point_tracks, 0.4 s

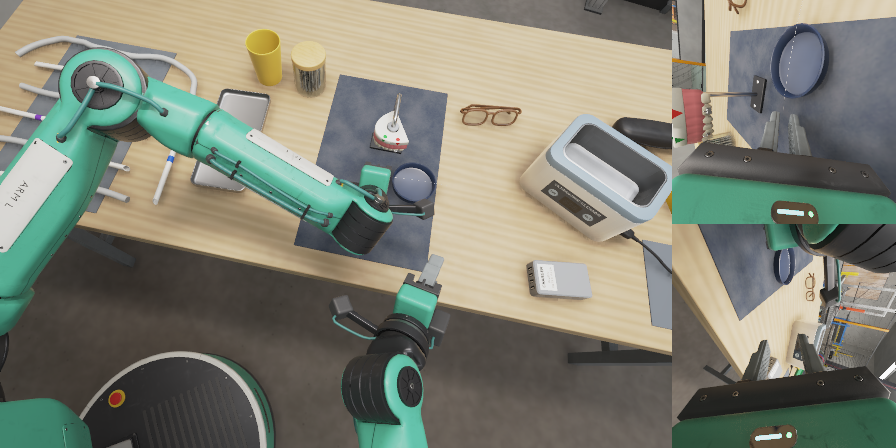R 150 78 554, 47 -51 72, 4 -80 -60, 40. L 84 -85 707, 23 -41 89, -13 89 44, 13. Camera 1461, 2 -37 -93
0: (405.9, 329.4, 0.468)
1: (427.4, 286.6, 0.572)
2: (435.1, 259.0, 0.536)
10: (368.9, 201.3, 0.601)
11: (375.9, 187.9, 0.714)
12: (379.0, 172.1, 0.700)

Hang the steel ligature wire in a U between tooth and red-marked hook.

0: (405.9, 329.4, 0.468)
1: (427.3, 286.6, 0.572)
2: (435.1, 259.0, 0.536)
10: (370.2, 195.5, 0.620)
11: (377.1, 183.6, 0.734)
12: (379.9, 168.0, 0.719)
